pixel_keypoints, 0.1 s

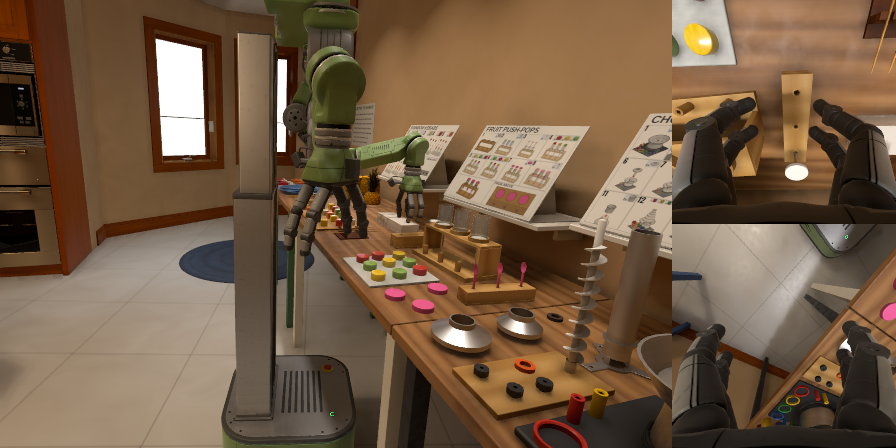R -12 21 645, -5 97 24, 65 -16 74, 126, tips 18 -74 147, 18 74 147, -18 74 147, -18 -74 147. L 262 -27 1379, -5 97 23, -25 -24 94, 64, tips 18 40 147, 18 -40 147, -18 -40 147, -18 39 147. Base. Camera 415, 5 -97 -24

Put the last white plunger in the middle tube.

R495411500461530500518506500i500500500m500500500 L570451516562495520573504514t500500500i500500500m500500500r500500500 B500500500
